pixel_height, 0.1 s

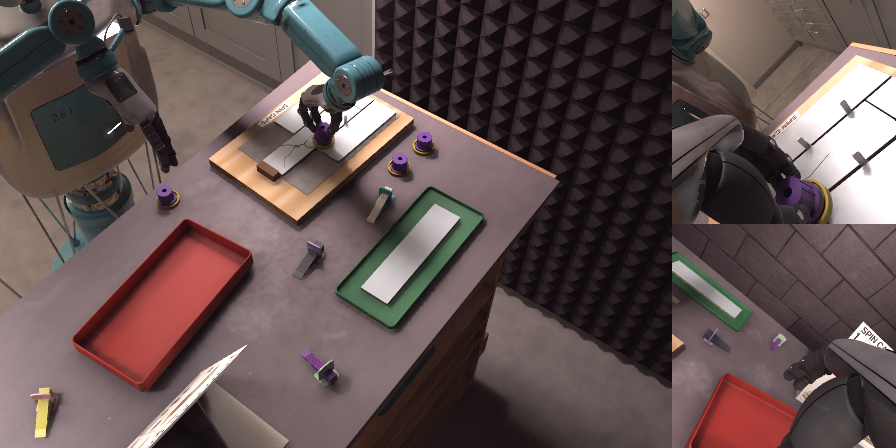R -339 880 866, 0 100 0, 69 0 -73, 96, tips 15 -12 123, 21 106 124, 4 106 125. L -62 1061 1074, -1 100 0, 77 1 -64, 20, tips 15 -30 124, 24 -64 125, 6 -64 125. Base. Camera 1130, -3 79 62, 100 3 0

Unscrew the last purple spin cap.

R148142250 L323127069500459500485t502478492i497513496m499513494
